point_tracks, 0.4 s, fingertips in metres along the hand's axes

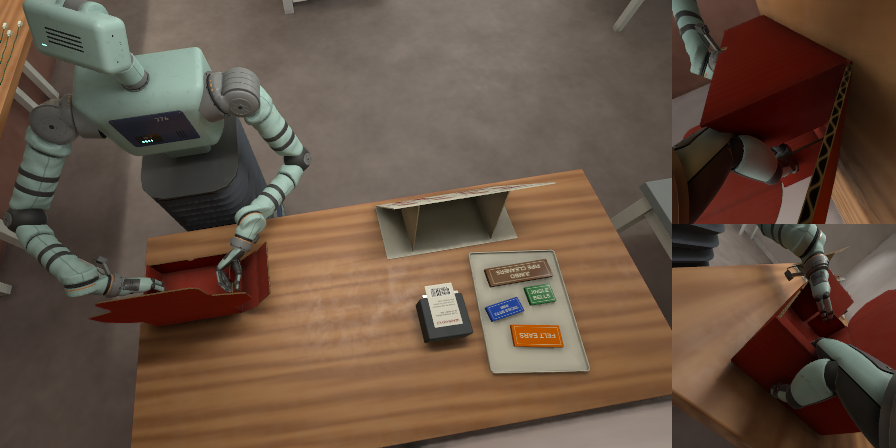R -545 201 1070, 8 42 90, 99 -11 -4, 4, tips 12 34 104, 18 50 103, 3 52 104. L -297 187 1027, 27 96 -1, 94 -26 22, 0, tips 13 -34 104, 17 -43 105, 4 -45 105. Base. Camera 1053, -4 -43 -90
0: (131.2, 278.0, 0.962)
1: (151.3, 289.6, 1.070)
2: (158.9, 288.8, 1.069)
3 thumb: (0.012, 0.034, 0.104)
4 index: (0.018, 0.050, 0.103)
5 middle: (0.003, 0.052, 0.104)
10: (221.8, 247.4, 1.028)
11: (236.2, 286.1, 1.029)
12: (229.3, 288.2, 1.025)
13 thumb: (0.013, -0.034, 0.104)
14 index: (0.017, -0.043, 0.105)
15 middle: (0.004, -0.045, 0.105)
base: (0.000, 0.000, 0.000)

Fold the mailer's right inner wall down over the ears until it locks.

0: (133.7, 280.1, 0.977)
1: (154.4, 290.9, 1.086)
2: (160.7, 290.3, 1.085)
3 thumb: (0.017, 0.062, 0.088)
4 index: (0.017, 0.036, 0.097)
5 middle: (0.004, 0.047, 0.102)
10: (222.2, 247.7, 1.031)
11: (236.6, 286.4, 1.030)
12: (229.8, 288.5, 1.026)
13 thumb: (0.020, -0.062, 0.088)
14 index: (0.017, -0.030, 0.099)
15 middle: (0.004, -0.030, 0.096)
